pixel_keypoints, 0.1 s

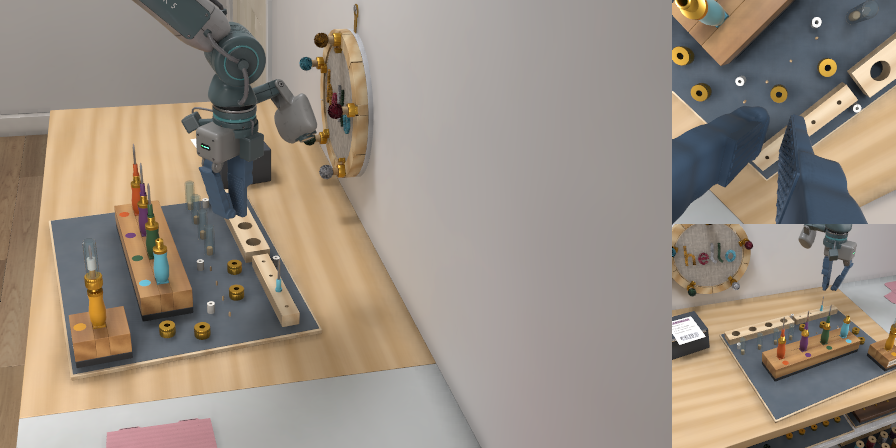R -157 -25 1320, -6 86 50, 61 -37 70, 13. Base. Camera 822, 4 -86 -51

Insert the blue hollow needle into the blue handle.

R424395502416505503431492502 B500500500
